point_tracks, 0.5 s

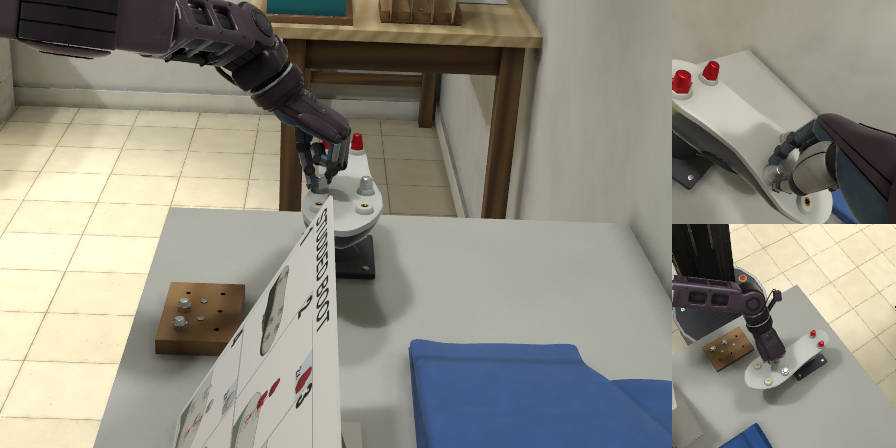R -18 -57 1362, -3 90 43, 100 3 1, 0, tips 6 29 105, 21 46 106, 6 38 58, -8 34 53, -18 34 48. Base. Camera 1499, 4 -90 -43
0: (322.7, 82.1, 1.311)
1: (311.7, 176.2, 1.362)
2: (328.3, 176.7, 1.362)
3: (0.006, 0.029, 0.105)
4: (0.021, 0.046, 0.106)
5: (0.006, 0.038, 0.058)
6: (-0.008, 0.034, 0.053)
7: (-0.018, 0.034, 0.048)
base: (0.000, 0.000, 0.000)

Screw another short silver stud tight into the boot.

0: (322.9, 82.4, 1.311)
1: (311.9, 176.4, 1.363)
2: (328.3, 176.9, 1.363)
3: (0.018, 0.043, 0.100)
4: (0.017, 0.036, 0.100)
5: (0.006, 0.037, 0.057)
